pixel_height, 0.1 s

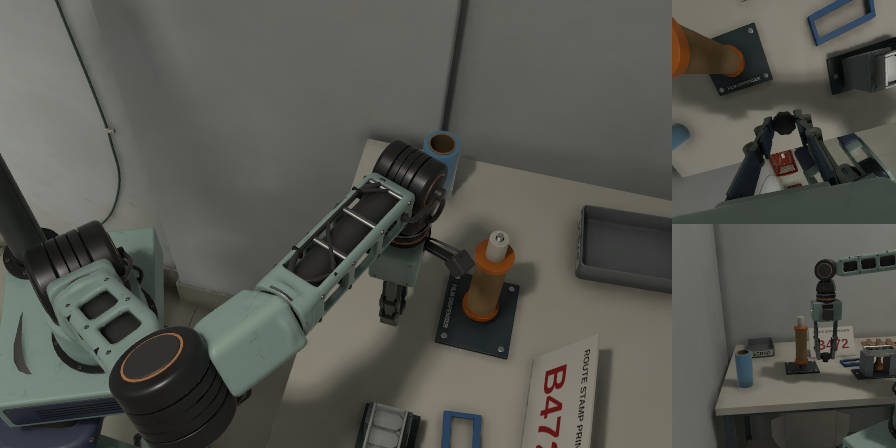R 77 1006 560, 0 100 0, -30 0 -95, 36. Base. Camera 1116, 0 83 56, 100 1 0

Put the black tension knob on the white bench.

R390315063500508499491 B500500500
